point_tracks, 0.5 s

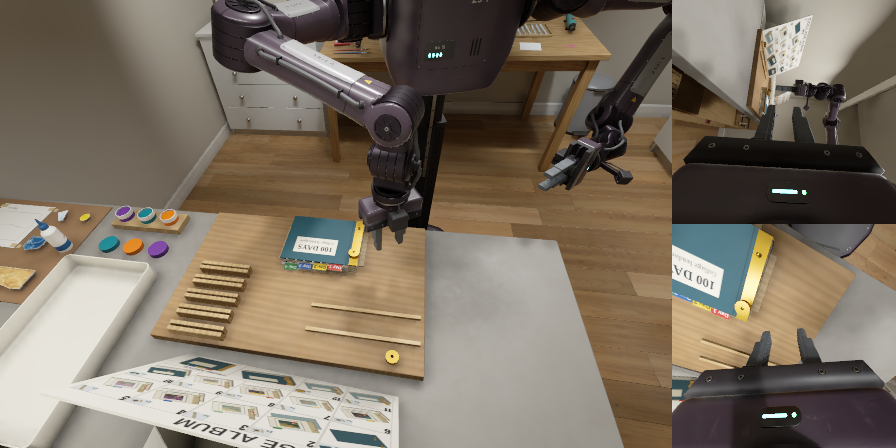R 110 34 705, 8 67 74, 94 -29 16, 37. L 480 -99 761, -85 43 -30, -8 -68 -73, 24. Base. Camera 663, -8 -67 -73
0: (389.4, 197.7, 0.617)
1: (374.7, 243.4, 0.701)
2: (399.7, 235.2, 0.710)
10: (580.9, 159.4, 0.797)
11: (551.0, 171.4, 0.745)
12: (543.6, 186.5, 0.778)
base: (0.000, 0.000, 0.000)

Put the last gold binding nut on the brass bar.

0: (391.3, 231.7, 0.578)
1: (378.1, 279.6, 0.655)
2: (398.6, 263.3, 0.677)
10: (581.4, 159.7, 0.797)
11: (551.5, 171.5, 0.745)
12: (544.0, 186.7, 0.778)
base: (0.000, 0.000, 0.001)
